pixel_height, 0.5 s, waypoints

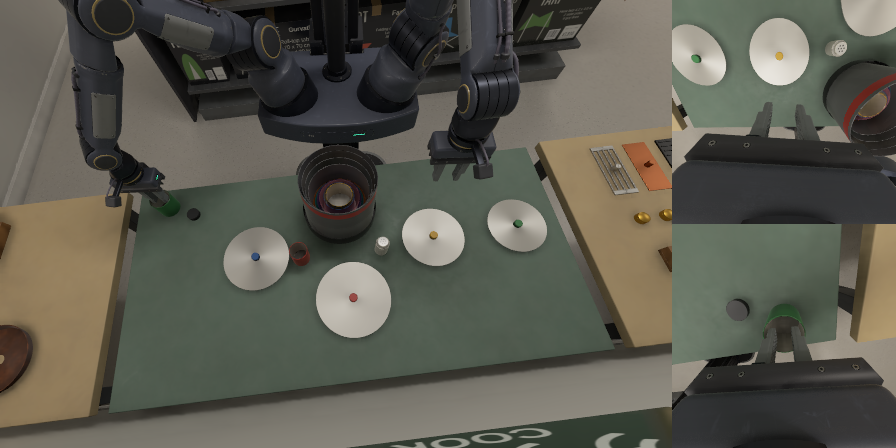R -538 765 423, 0 100 1, -100 0 -2, 21. L 218 594 373, 0 100 0, -100 0 -1, 33. Base. Camera 831, -4 92 40, 100 4 0

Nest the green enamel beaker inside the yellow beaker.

R160199056500500501512 L445173237499500500500 B500501500
